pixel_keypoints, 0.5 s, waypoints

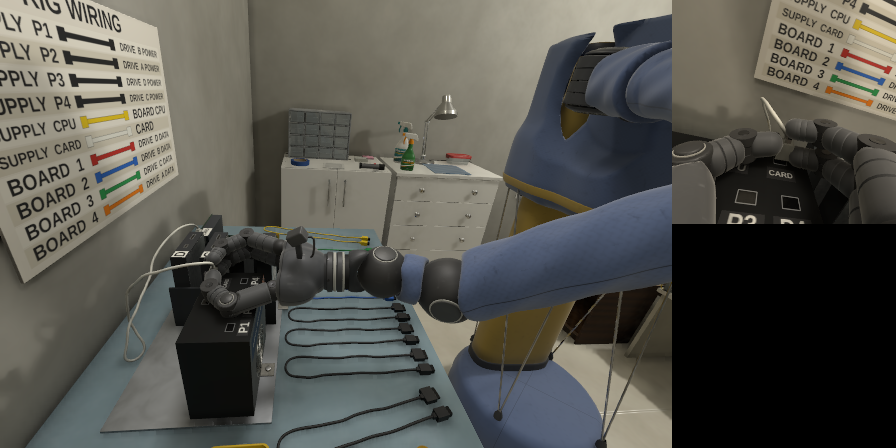R -193 71 452, -100 -1 1, 1 -62 79, 3, tips 0 -13 157, 15 10 160, -15 15 160. Base. Camera 1231, 7 -91 -41

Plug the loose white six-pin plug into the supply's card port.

R451567498371572501375558493t500510494i500491495m500488494 B500500500
